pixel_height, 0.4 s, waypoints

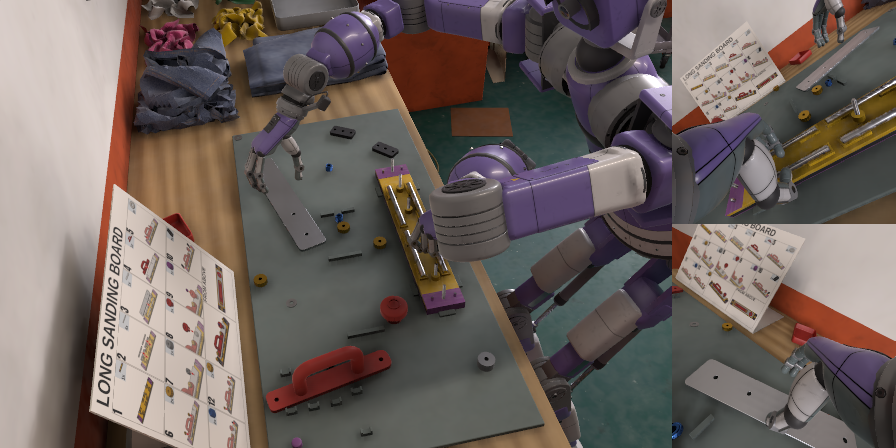R -171 843 1005, 11 97 -22, -90 0 -43, 64, tips 15 9 124, 21 86 125, 4 91 125, -12 89 121. L 129 880 819, -6 100 -1, 96 7 26, 9, tips 18 -29 106, 19 -63 108, 7 -44 67, -10 -41 60. Base. Camera 915, -5 70 72, 100 7 0

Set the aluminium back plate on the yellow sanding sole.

R281182066500500500504t500496500i500503500m500497500r500500500 L364226076501488497501t500499500i500499500m500500507r500501506
